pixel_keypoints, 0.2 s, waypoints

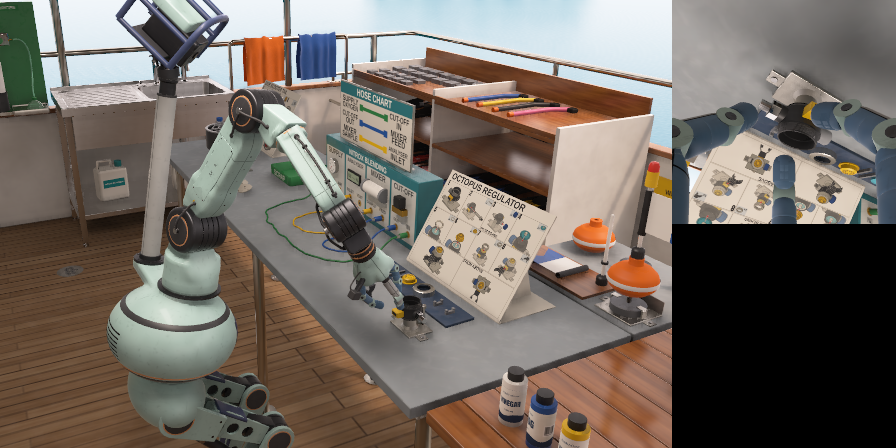R 129 172 1572, 45 72 54, -47 -33 82, 44, tips 0 -30 147, 26 15 146, -26 15 146. Base. Camera 883, 0 -92 -38

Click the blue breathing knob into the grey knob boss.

R533557500563620498547600502t500500499i500500500m500500500 B460509500
